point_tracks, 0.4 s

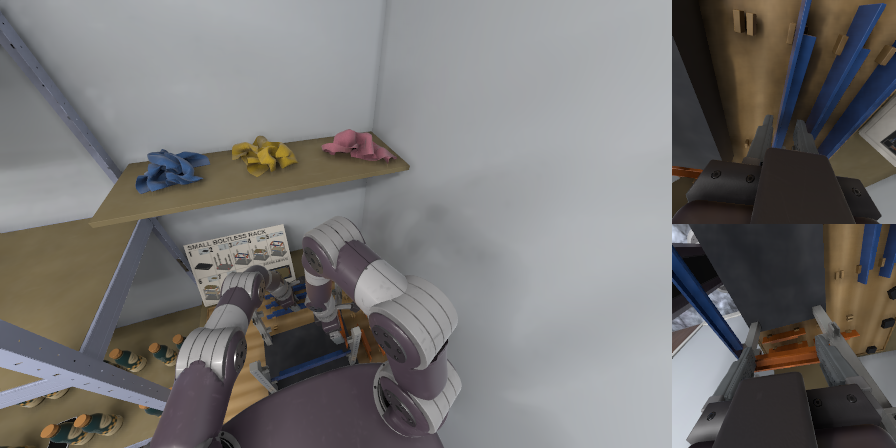R 1 349 766, 22 68 70, -23 -67 71, 85. L -176 354 982, 25 64 72, -32 -65 69, 31. Base. Camera 984, 0 -72 -69
0: (326.7, 311.1, 0.682)
1: (338.9, 341.1, 0.729)
2: (331.9, 310.6, 0.804)
10: (283.6, 292.2, 0.895)
11: (293.7, 298.5, 1.000)
12: (296.0, 309.0, 0.965)
base: (0.000, 0.000, 0.000)

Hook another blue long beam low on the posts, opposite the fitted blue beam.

0: (328.6, 309.7, 0.686)
1: (340.3, 337.9, 0.737)
2: (333.8, 310.5, 0.805)
10: (285.6, 294.4, 0.906)
11: (295.9, 303.3, 1.000)
12: (296.8, 307.5, 0.987)
